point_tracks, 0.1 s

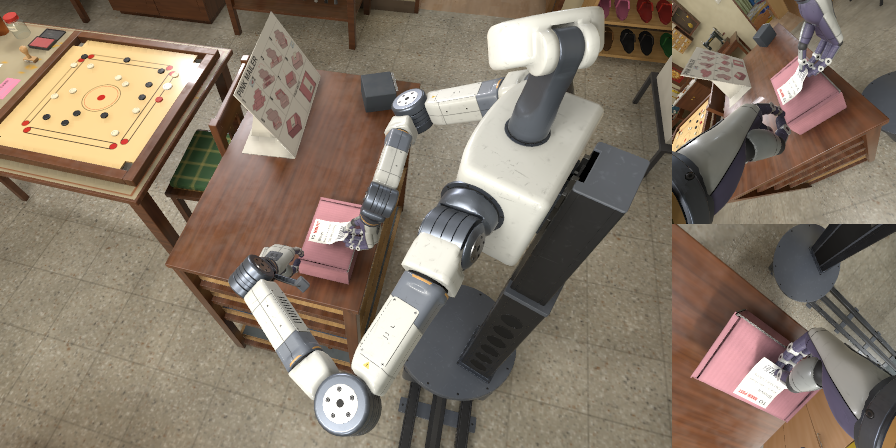R 34 21 1225, -72 17 68, 64 54 54, 0, tips 16 41 124, 21 52 125, 5 52 125, -12 48 122, -27 50 110. L -120 129 1122, 7 53 84, -25 83 -50, 0, tips 33 -78 95, 29 -110 121, 5 -40 64, -10 -37 59, -22 -38 54. Base. Camera 1965, -7 -54 -84
0: (381.6, 223.2, 1.144)
1: (345.2, 228.7, 1.220)
2: (349.7, 232.6, 1.231)
3: (0.016, 0.041, 0.124)
4: (0.021, 0.052, 0.125)
5: (0.005, 0.052, 0.125)
6: (-0.012, 0.048, 0.122)
7: (-0.027, 0.050, 0.110)
10: (279.7, 251.2, 1.021)
11: (286.6, 277.4, 1.117)
12: (289.0, 270.4, 1.127)
13: (0.033, -0.078, 0.095)
14: (0.029, -0.110, 0.121)
15: (0.005, -0.040, 0.064)
16: (-0.010, -0.037, 0.059)
17: (-0.022, -0.038, 0.054)
base: (0.000, 0.000, 0.000)

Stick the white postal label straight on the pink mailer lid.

0: (381.9, 223.5, 1.145)
1: (345.4, 228.9, 1.221)
2: (349.9, 232.8, 1.232)
3: (0.017, 0.050, 0.121)
4: (0.020, 0.048, 0.123)
5: (0.004, 0.050, 0.124)
6: (-0.012, 0.049, 0.122)
13: (0.033, -0.078, 0.094)
16: (-0.009, -0.037, 0.059)
